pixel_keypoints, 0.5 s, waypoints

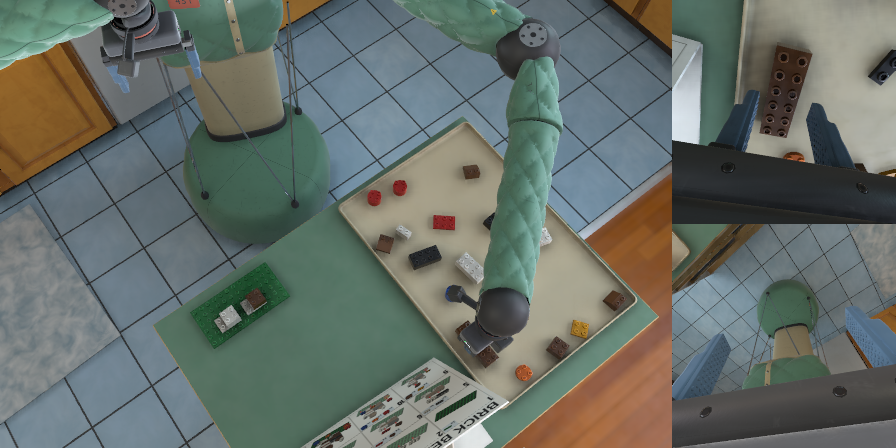R -292 -244 1084, 3 41 91, -97 22 -7, 110. L 287 230 1297, 2 40 92, 81 -55 22, 47. Camera 1335, -3 -40 -91

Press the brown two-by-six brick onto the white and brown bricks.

R303206500 L653648500
